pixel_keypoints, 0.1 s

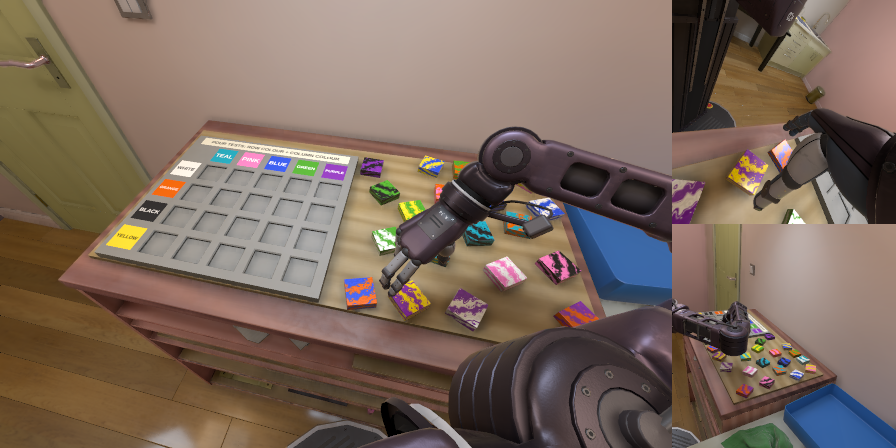R 123 75 449, 0 65 76, -89 35 -30, 81, tips 13 -11 103, 20 89 104, 5 90 105, -8 34 56, -18 33 50. Base. Head -31 50. Camera 1383, 0 -65 -76

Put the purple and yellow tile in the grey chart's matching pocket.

R599501516602558510553595515t500509501i500488501m500491500r500500500l500500501 E500500
